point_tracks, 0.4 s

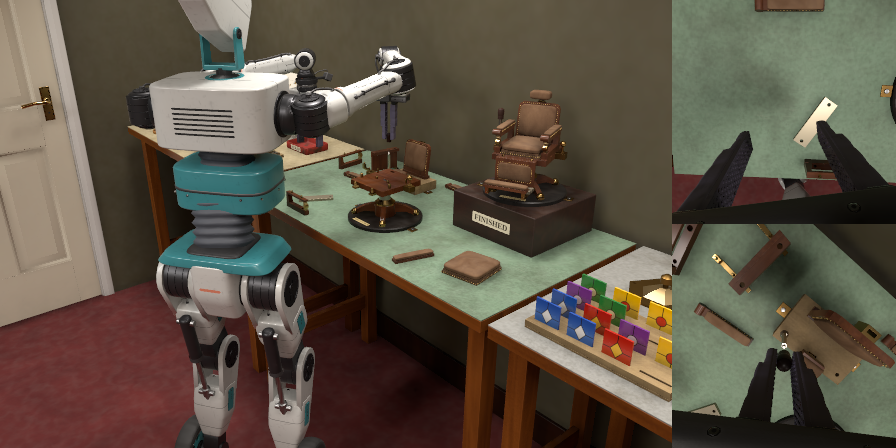R 176 -295 2130, 3 92 40, 91 14 -39, 17. L -84 -270 2071, 4 92 40, 73 25 -64, 76. Base. Camera 753, -4 -92 -40
0: (388.0, 98.6, 2.082)
1: (382.7, 133.9, 2.137)
2: (393.2, 134.8, 2.123)
10: (306.9, 103.0, 2.023)
11: (319.6, 142.2, 2.041)
12: (298.6, 137.3, 2.102)
base: (0.000, 0.000, 0.000)

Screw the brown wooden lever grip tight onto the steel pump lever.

0: (388.1, 99.4, 2.083)
1: (385.2, 135.0, 2.135)
2: (390.9, 135.5, 2.127)
10: (307.0, 103.1, 2.023)
11: (319.7, 142.3, 2.040)
12: (298.7, 137.4, 2.102)
